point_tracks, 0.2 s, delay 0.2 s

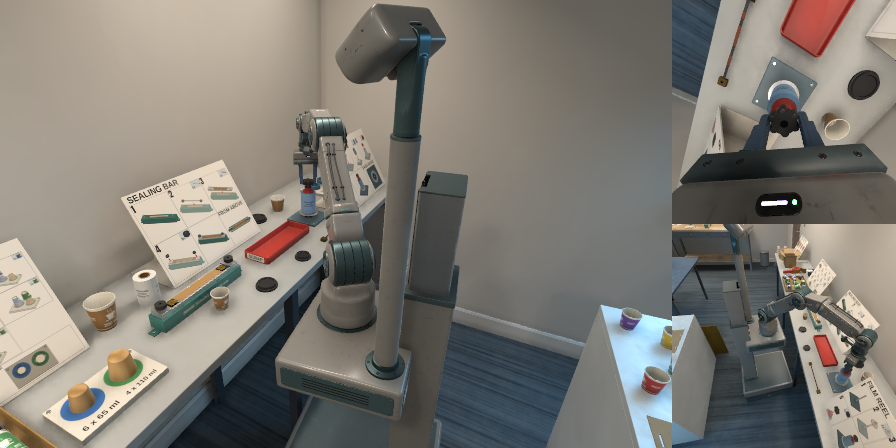R -110 -171 1550, -2 90 44, -99 3 -11, 41. Base. Camera 694, 1 -90 -44
0: (306.7, 149.8, 1.498)
1: (314.7, 179.5, 1.553)
2: (299.4, 179.8, 1.546)
base: (0.000, 0.000, 0.000)

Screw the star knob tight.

0: (306.3, 149.8, 1.499)
1: (308.9, 180.2, 1.545)
2: (305.3, 178.9, 1.558)
